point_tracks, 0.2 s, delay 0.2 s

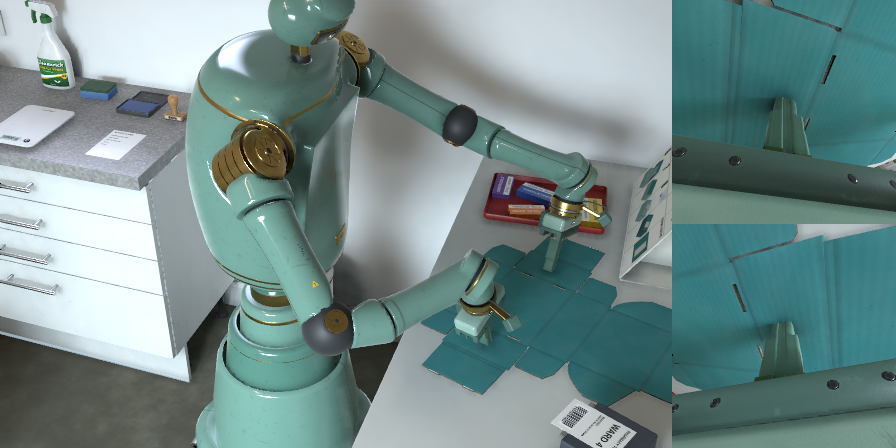R 293 222 1711, 23 63 74, -57 70 -43, 0. L 466 90 1905, -18 94 30, -57 15 -81, 0. Base. Camera 1153, -2 -83 -55
0: (477.9, 301.6, 1.622)
1: (486.9, 332.4, 1.715)
2: (481.9, 340.2, 1.706)
10: (563.1, 212.4, 1.868)
11: (547.2, 265.0, 1.897)
12: (550.6, 263.2, 1.913)
base: (0.000, 0.000, 0.000)

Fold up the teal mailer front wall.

0: (470.6, 304.2, 1.620)
1: (477.8, 334.4, 1.715)
2: (473.4, 342.4, 1.705)
10: (543.6, 211.0, 1.880)
11: (529.6, 263.8, 1.907)
12: (532.5, 261.8, 1.924)
